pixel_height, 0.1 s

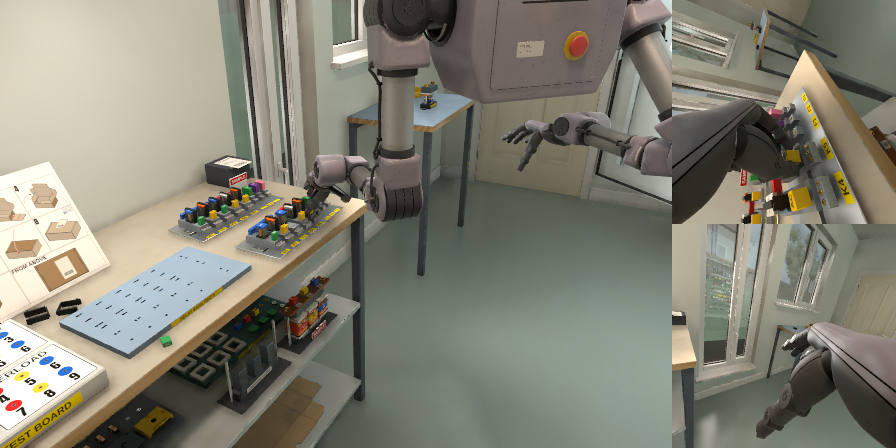R 480 444 1334, -49 81 33, -7 -42 91, 96, tips 15 -12 123, 26 105 124, 5 106 125, -16 106 122, -40 102 103. L -91 599 1353, -53 82 21, -29 6 -95, 9, tips 15 -24 127, 21 -56 124, 5 -41 111, -11 -40 66, -27 -38 60. Base. Camera 655, -1 44 90, 100 3 0

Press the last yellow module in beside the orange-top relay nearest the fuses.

R513151211i500500500r500500500 L310200072501500499503t500501498i501489501m500504479r500500500l500500500 B500500500
